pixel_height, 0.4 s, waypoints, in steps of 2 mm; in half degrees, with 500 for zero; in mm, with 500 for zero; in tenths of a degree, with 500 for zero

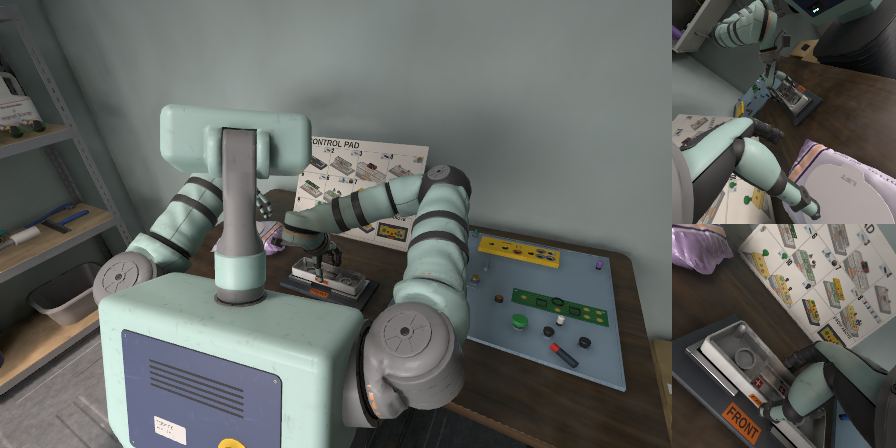R -73 546 669, -3 100 -8, 49 8 87, 52, tips 13 10 105, 18 75 108, 4 74 105. L -285 464 864, 0 100 0, -88 1 47, 81, tips 13 10 103, 18 -89 104, 3 -90 105. Base. Camera 1342, -5 52 85, 100 9 0

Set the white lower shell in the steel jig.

R326274394506500497485t501532492i499484500m500483497 L253212439 B500500500
